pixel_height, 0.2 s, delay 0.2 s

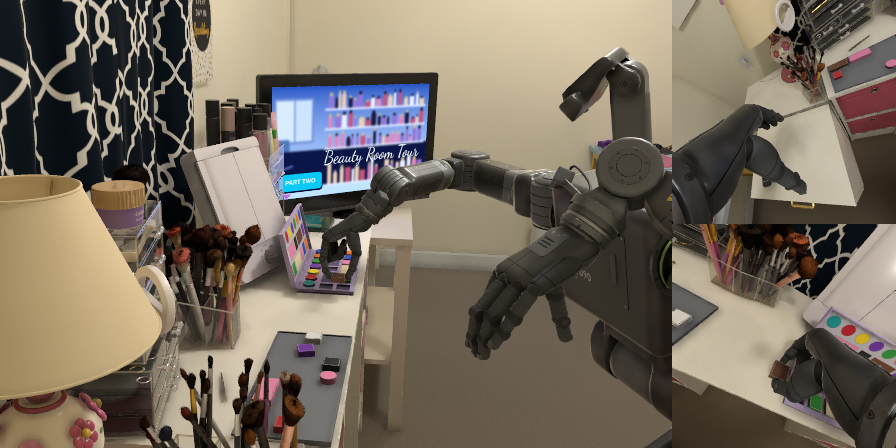R 18 504 1370, -2 98 -21, -100 0 10, 15, tips 15 26 124, 15 66 125, 7 45 64, -10 42 58, -22 41 52. L 226 341 726, 0 100 0, 97 0 24, 96, tips 15 12 123, 21 -106 124, 4 -106 125, -13 -107 122, -28 -104 102. Camera 568, 1 28 96, 100 -3 0

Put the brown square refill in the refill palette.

R342273042500500500485t501508498i501492498m500500501r500500500l501499501 L520336228
